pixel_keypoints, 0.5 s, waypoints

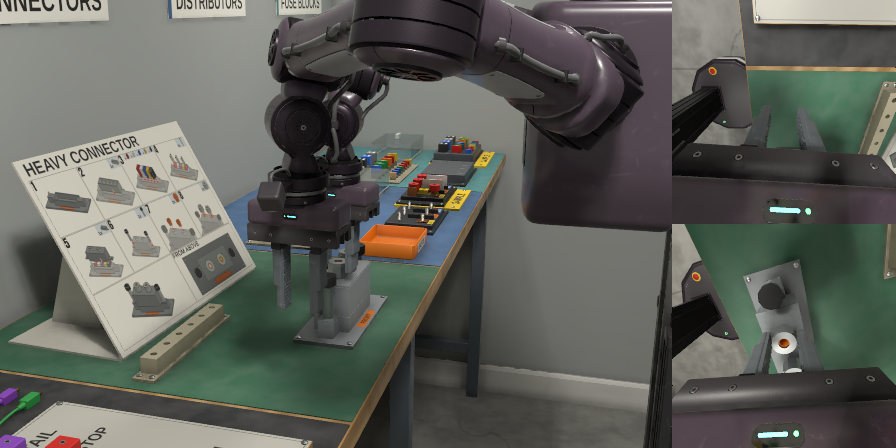R 3 56 1181, 0 96 26, -89 -12 44, 30. L -42 89 945, 0 97 26, -93 -9 35, 31. Base. Camera 464, 0 -97 -26

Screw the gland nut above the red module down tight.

R501437500504559503497553498 L462463500444607500483615500 B500500500
